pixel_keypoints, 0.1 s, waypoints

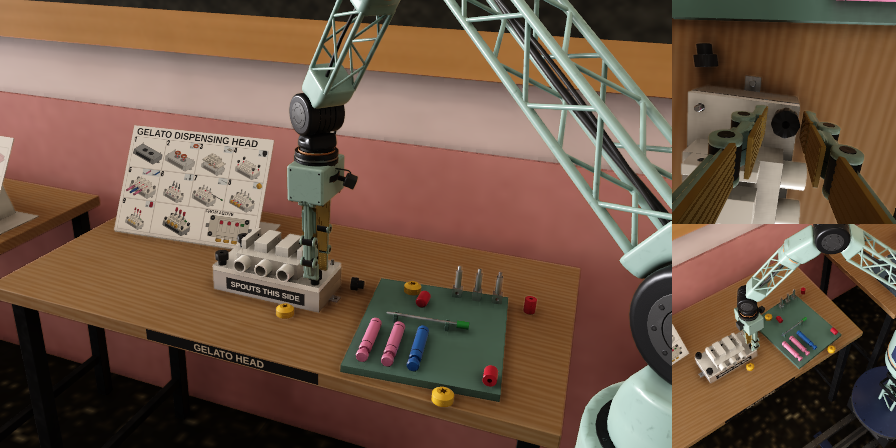R -44 88 1439, -2 92 40, -38 36 -85, 39. Base. Camera 765, 2 -92 -40

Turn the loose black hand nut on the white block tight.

R479482500484550497474564501 B501500500
